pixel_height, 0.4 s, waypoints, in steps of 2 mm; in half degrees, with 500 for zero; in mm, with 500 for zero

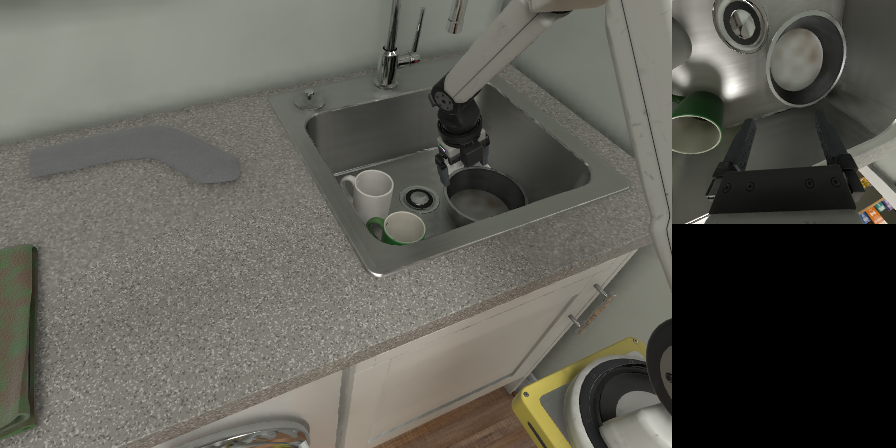R 247 533 609, 31 94 14, 86 -34 37, 68. Camera 1446, 2 75 66, 100 -3 0

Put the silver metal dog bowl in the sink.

R477155486499500500500
